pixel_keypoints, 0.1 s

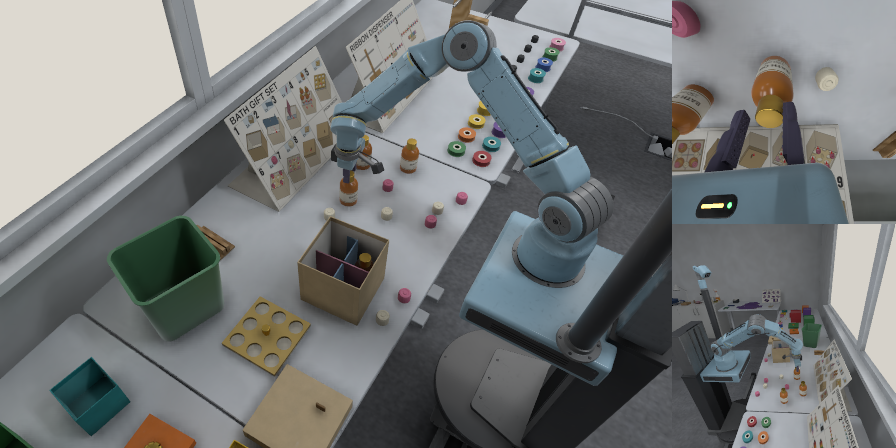R 31 -128 1406, -1 65 76, -38 70 -60, 41. Base. Camera 1093, 1 -65 -76

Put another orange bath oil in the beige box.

R511379500514419500506440500 B500500500
